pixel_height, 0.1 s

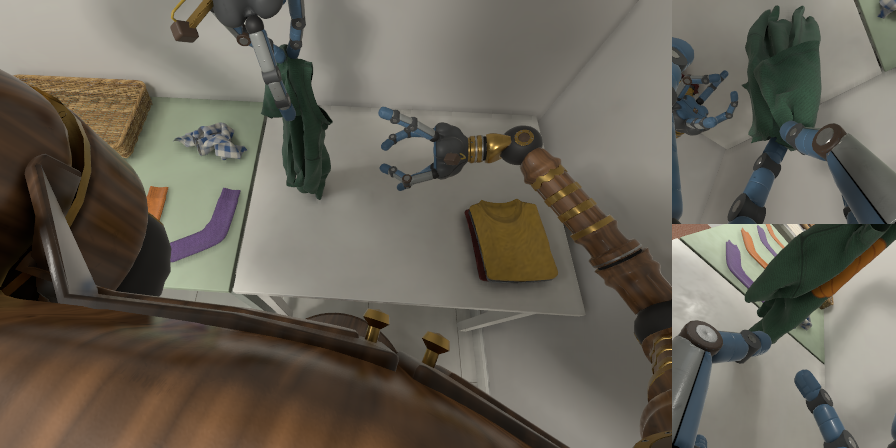R 124 628 458, -95 29 12, 12 -1 99, 41, tips 0 -31 178, 144 0 159, 0 30 178, -144 0 159. L -88 362 476, 21 96 19, -97 23 -6, 0, tips 0 8 180, 115 0 177, -4 -11 183, -115 0 177. Base. Camera 870, 0 91 41, 100 0 0

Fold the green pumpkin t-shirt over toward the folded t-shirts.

R381157247502508504483t500509496i496500504m500487494r504500504 L282050509500500500500t500472481i500500500m504543469r499500500 B500500500
